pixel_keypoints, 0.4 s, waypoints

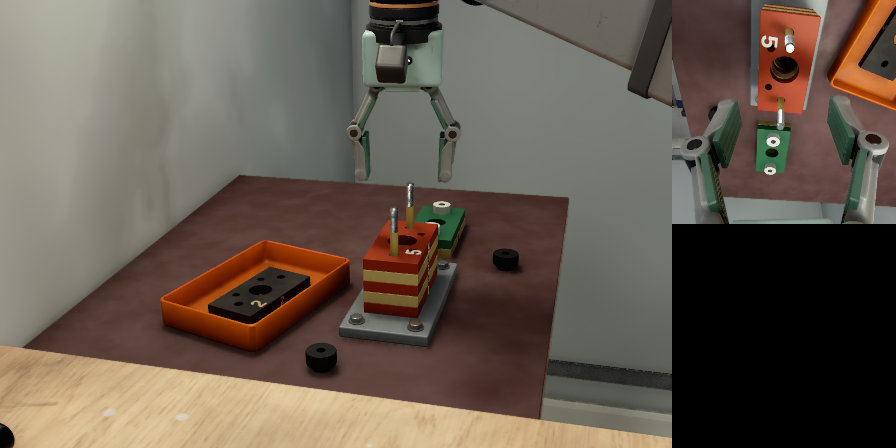R 66 -55 840, 3 93 37, -99 -3 14, 67. Base. Camera 399, -3 -93 -36

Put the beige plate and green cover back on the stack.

R582195565610357603550386520 B500500500
